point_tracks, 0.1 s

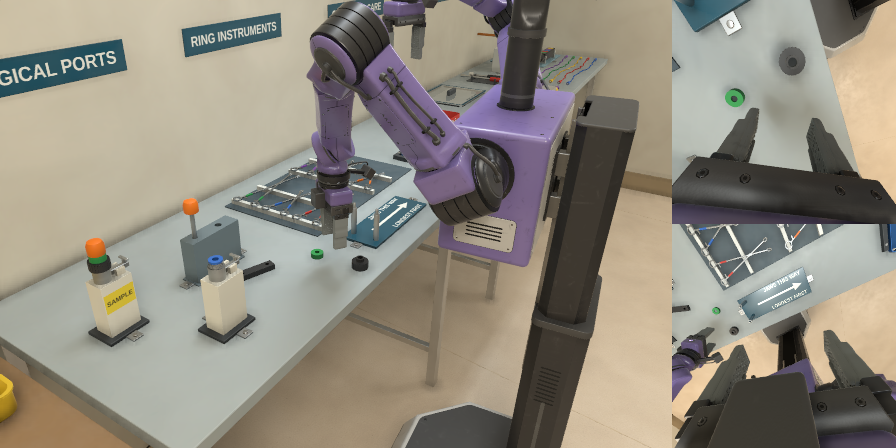R 156 -397 1288, 0 88 47, 74 -32 59, 94. L -5 26 1188, 0 89 46, 37 42 -83, 60. Base. Camera 671, 0 -89 -47
0: (403.9, 1.0, 1.232)
1: (384.5, 58.7, 1.254)
2: (416.7, 52.3, 1.322)
10: (332.6, 184.1, 1.133)
11: (339.7, 243.0, 1.155)
12: (326.3, 227.0, 1.221)
base: (0.000, 0.000, 0.000)

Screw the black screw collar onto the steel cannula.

0: (404.0, 1.0, 1.232)
1: (384.6, 58.7, 1.254)
2: (416.8, 52.3, 1.322)
10: (353.4, 189.3, 1.156)
11: (363.4, 246.0, 1.182)
12: (342.9, 231.6, 1.241)
base: (0.000, 0.000, 0.001)
